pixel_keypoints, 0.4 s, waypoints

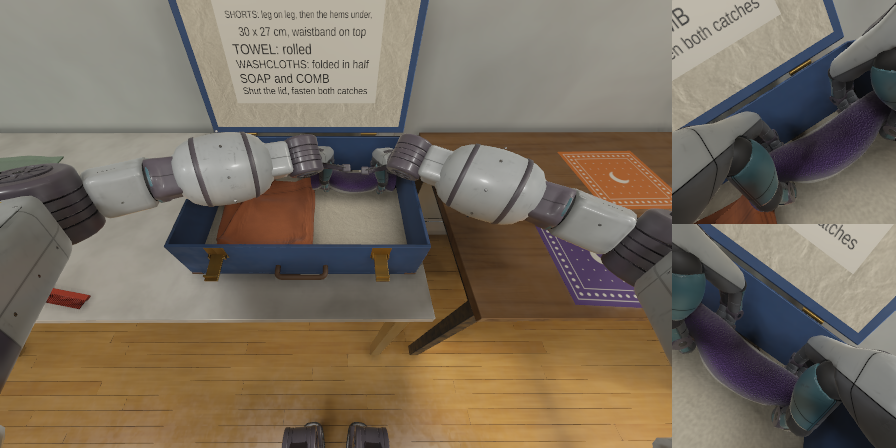R 140 -137 816, 0 51 86, -6 -86 51, 36, tips 21 29 153, 30 86 154, 6 85 155. L -30 -144 818, 7 50 86, -8 87 -49, 35, tips 21 -30 153, 30 -85 155, 6 -85 155. Base. Head 0 54. Camera 625, 0 -58 -81

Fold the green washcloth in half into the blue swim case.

R547395500542447497540425503t500498500i500502500m500504500 L486393499489444496491422502t500501500i500497500m500496500 B500500500 E500501
